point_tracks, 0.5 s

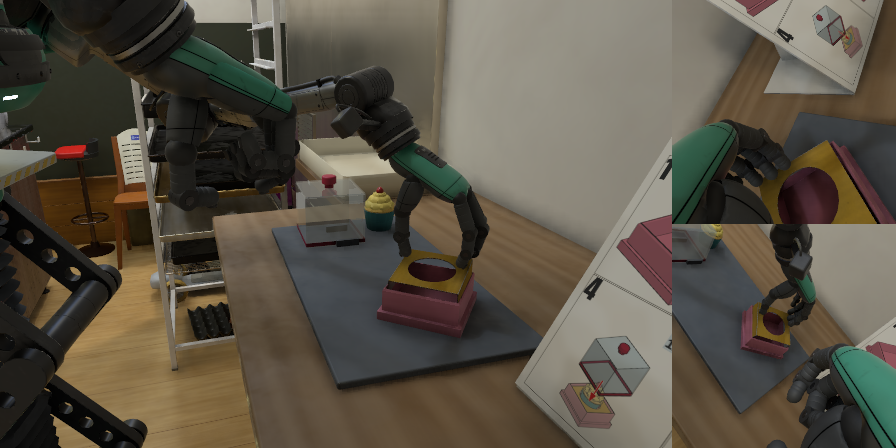R -79 -16 409, 3 93 36, 77 -25 59, 20, tips 17 22 107, 17 72 107, 7 43 74, -10 40 66, -21 39 59. L 124 35 637, 0 94 34, -91 -14 39, 58, tips 15 -11 125, 21 -85 125, 4 -84 125, -12 -84 122, -27 -86 109. Base. Camera 341, -1 -94 -34
0: (223.3, 49.1, 0.365)
1: (216.8, 209.6, 0.397)
2: (260.0, 198.3, 0.421)
3: (0.017, 0.022, 0.107)
4: (0.017, 0.072, 0.107)
5: (0.007, 0.043, 0.074)
6: (-0.010, 0.040, 0.066)
7: (-0.021, 0.039, 0.059)
10: (439.1, 157.9, 0.597)
11: (402.7, 245.6, 0.652)
12: (463.1, 255.5, 0.622)
13: (0.015, -0.011, 0.125)
14: (0.021, -0.085, 0.125)
15: (0.004, -0.084, 0.125)
16: (-0.012, -0.084, 0.122)
17: (-0.027, -0.086, 0.109)
base: (0.000, 0.000, 0.000)

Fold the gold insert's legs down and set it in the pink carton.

0: (223.3, 49.0, 0.365)
1: (216.8, 209.5, 0.397)
2: (260.0, 198.2, 0.421)
5: (0.007, 0.044, 0.073)
6: (-0.010, 0.040, 0.065)
10: (435.3, 164.1, 0.589)
11: (399.1, 252.0, 0.645)
12: (460.1, 262.4, 0.615)
13: (0.015, -0.010, 0.125)
14: (0.021, -0.084, 0.125)
15: (0.004, -0.083, 0.126)
17: (-0.028, -0.087, 0.110)
